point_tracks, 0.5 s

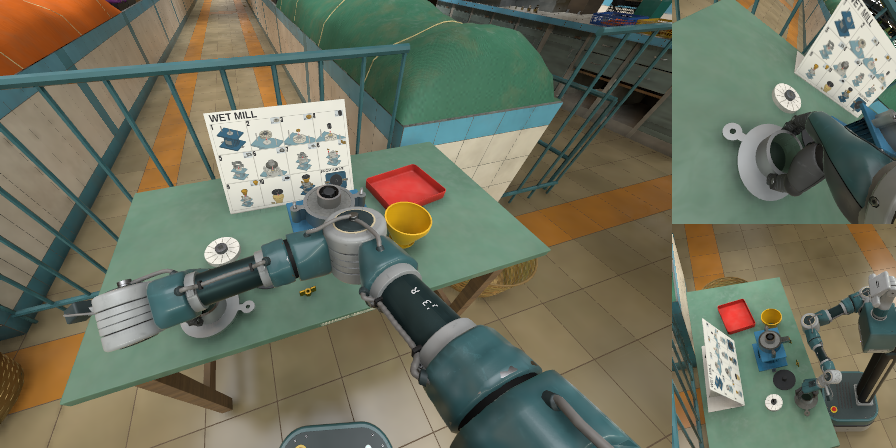R -289 176 539, 0 68 73, -5 -73 68, 64, tips 15 10 124, 24 89 126, 7 90 125, -10 43 56, -22 42 50. Base. Head -3 47. Camera 572, 0 -67 -74
0: (177.4, 274.4, 0.451)
1: (196.7, 322.6, 0.511)
2: (208.9, 285.9, 0.568)
3: (0.015, 0.010, 0.124)
4: (0.024, 0.089, 0.126)
5: (0.007, 0.090, 0.125)
6: (-0.010, 0.043, 0.056)
7: (-0.022, 0.042, 0.050)
base: (0.000, 0.000, 0.000)
head: (-0.060, 0.828)

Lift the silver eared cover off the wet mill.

0: (182.4, 279.3, 0.463)
1: (201.5, 322.1, 0.528)
2: (211.0, 292.1, 0.575)
3: (0.017, 0.037, 0.120)
4: (0.022, 0.076, 0.126)
5: (0.006, 0.076, 0.124)
6: (-0.011, 0.042, 0.056)
7: (-0.021, 0.042, 0.050)
head: (-0.062, 0.827)
